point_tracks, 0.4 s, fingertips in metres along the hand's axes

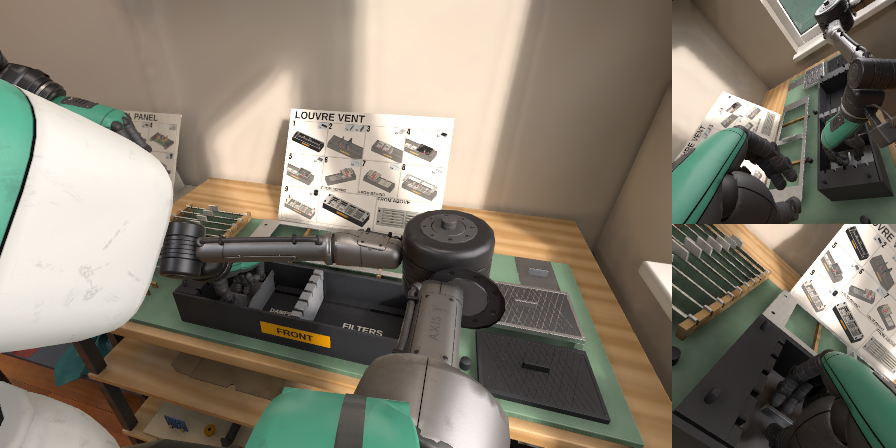R -183 130 664, 3 81 59, 25 -58 78, 16, tips 15 30 124, 23 61 125, 6 61 126, -10 40 62, -21 39 57. L -344 -82 586, 22 82 53, -97 25 1, 14, tips 15 -32 124, 24 -61 126, 7 -61 125, -10 -40 66, -21 -39 59. Base. Camera 499, -1 -85 -52
0: (223.5, 242.7, 0.593)
1: (232.7, 299.6, 0.649)
2: (241.7, 285.5, 0.678)
3 thumb: (0.015, 0.030, 0.124)
4 index: (0.023, 0.061, 0.125)
5 middle: (0.006, 0.061, 0.126)
6 ring: (-0.010, 0.040, 0.062)
7 little: (-0.021, 0.039, 0.057)
10: (83.8, 100.5, 0.522)
11: (116.8, 175.9, 0.586)
12: (136.6, 170.8, 0.586)
13 thumb: (0.015, -0.032, 0.124)
14 index: (0.024, -0.061, 0.126)
15 middle: (0.007, -0.061, 0.125)
16 ring: (-0.010, -0.040, 0.066)
17 little: (-0.021, -0.039, 0.059)
base: (0.000, 0.000, 0.000)

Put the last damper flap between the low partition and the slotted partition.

0: (222.0, 212.3, 0.564)
1: (232.3, 274.1, 0.622)
2: (241.1, 261.3, 0.648)
3 thumb: (0.015, 0.031, 0.124)
5 middle: (0.006, 0.062, 0.126)
6 ring: (-0.010, 0.040, 0.065)
7 little: (-0.021, 0.039, 0.059)
10: (83.8, 100.4, 0.522)
11: (116.8, 175.9, 0.586)
12: (136.7, 170.7, 0.586)
14 index: (0.023, -0.061, 0.126)
16 ring: (-0.010, -0.041, 0.065)
